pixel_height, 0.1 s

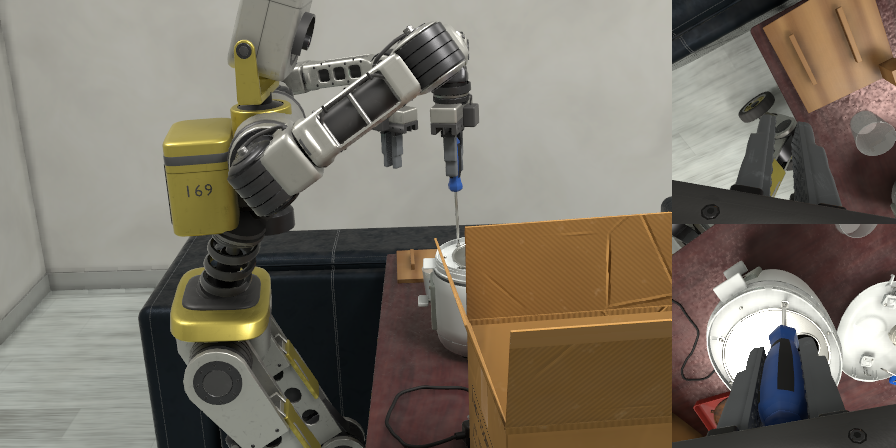R 179 493 1670, 1 100 0, 38 -1 93, 24. L 84 574 2014, -1 100 0, 72 0 -70, 15. Base. Camera 817, -2 33 94, 100 7 0

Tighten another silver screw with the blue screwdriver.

R454166324500444500476 L392161243 B500500500
